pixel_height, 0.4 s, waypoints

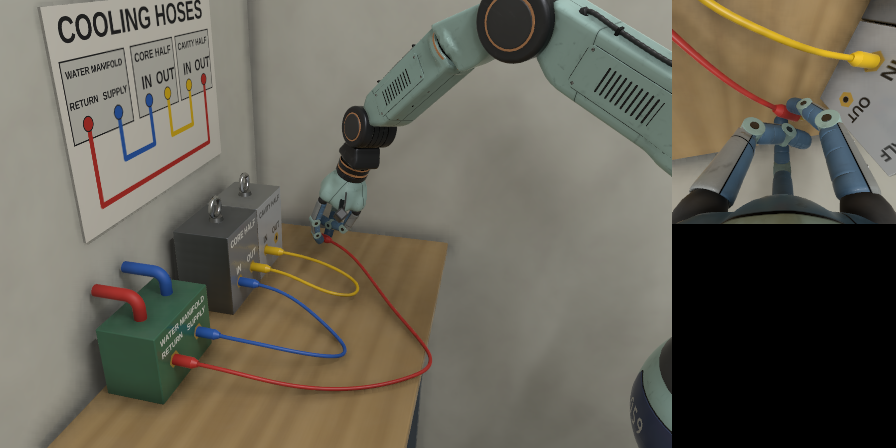R -16 500 1045, -30 93 21, -77 -36 52, 17, tips 0 23 116, 14 4 150, -12 3 149. Base. Camera 565, 0 41 91, 100 0 0

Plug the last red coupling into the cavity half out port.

R308236059500466501485t500500500i486497494m513499495 B500500500
